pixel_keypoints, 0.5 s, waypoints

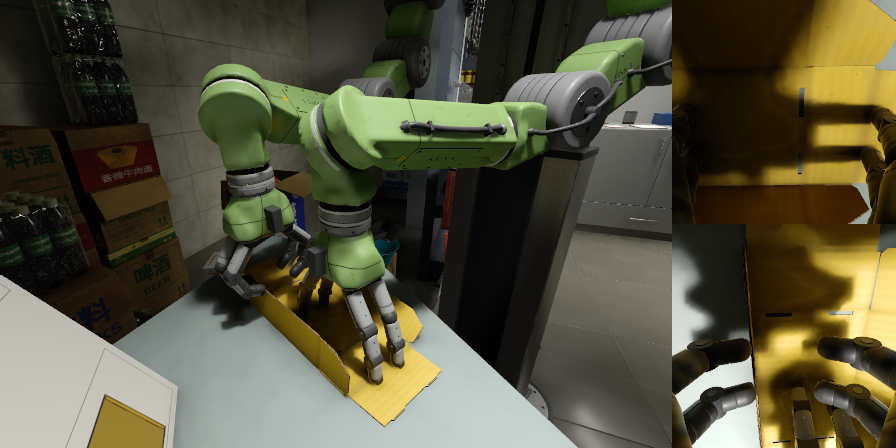R -98 89 479, 8 90 43, 74 -34 58, 43, tips 18 -29 130, 18 30 131, -18 30 130, -18 -29 129. L 13 142 417, 2 93 38, 62 29 -73, 126, tips 18 74 147, 18 -74 147, -18 -74 146, -18 74 147. Base. Camera 304, -2 -92 -38

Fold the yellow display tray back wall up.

R434474530433590535464566526t500500500i500500500m500500500r500502501 L511553515549716526482632506t500495502i500506502m500503501r500499501 B500500500
